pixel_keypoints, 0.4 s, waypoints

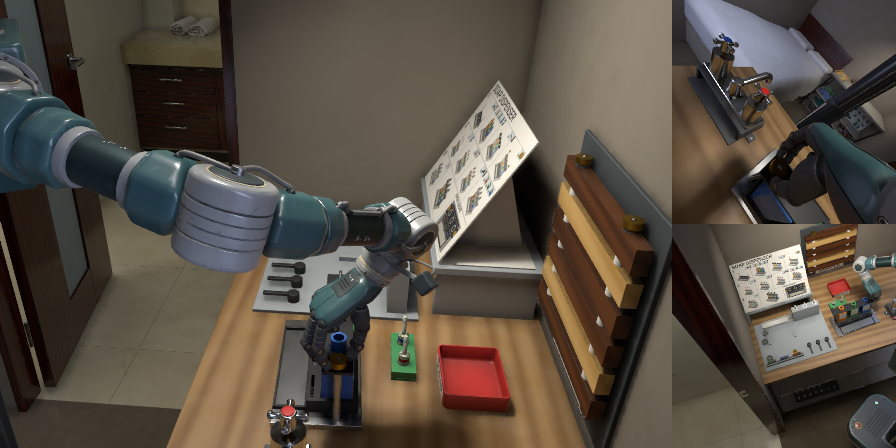R 3 200 919, -2 88 48, -94 15 -32, 26, tips 15 27 124, 23 68 125, 6 68 125, -10 40 66, -22 39 60. Base. Camera 750, 2 -88 -47

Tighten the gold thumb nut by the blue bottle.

R503599499513690500488700500t500503499i500499500m500496500r500500501l500500500
